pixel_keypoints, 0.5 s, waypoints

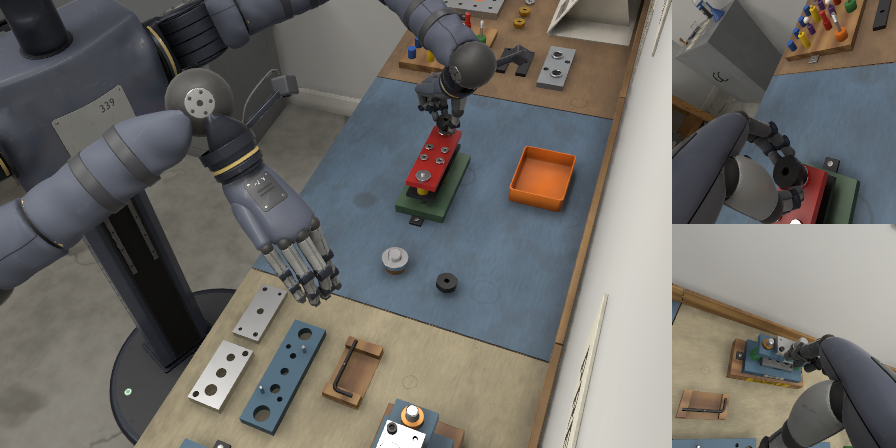R -46 42 779, 10 66 74, 68 50 -54, 96, tips 15 -12 123, 21 106 124, 4 106 125, -13 107 122, -28 104 102. L 212 -199 1220, 10 66 75, 36 68 -64, 30, tips 16 -24 124, 25 -70 125, 6 -70 125, -10 -43 56, -22 -42 51. Camera 915, -10 -66 -74

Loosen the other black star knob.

R445446500 L609265501603358500612330502t500503500i500496500m500496500r500500500l501500500
